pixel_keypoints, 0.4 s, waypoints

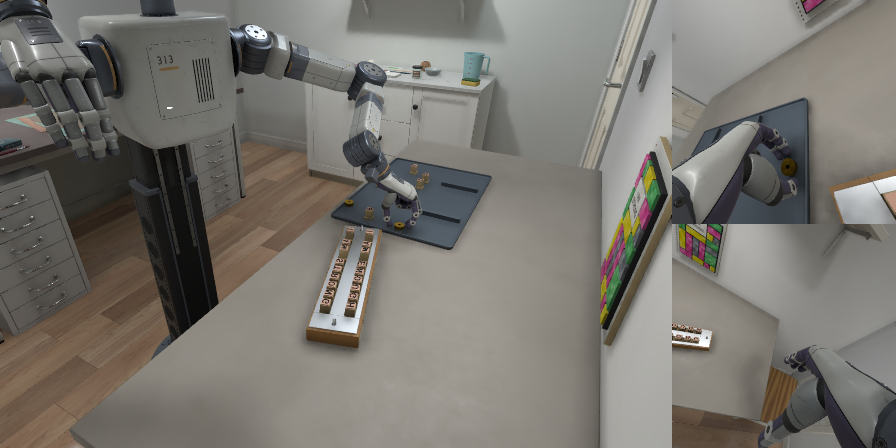R -312 -110 528, -1 86 50, 73 35 -59, 96, tips 15 -12 123, 21 106 124, 4 106 125, -13 107 122, -28 104 102. L 166 -4 1098, 0 87 50, -100 -1 0, 35, tips 15 -22 125, 24 -72 125, 6 -72 126, -10 -40 67, -21 -39 60. Base. Camera 1434, 1 -86 -50

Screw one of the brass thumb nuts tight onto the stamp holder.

R222213500 L566435501553497501570497501t500494500i500505500m500506500r500500500l500500500 B500500500
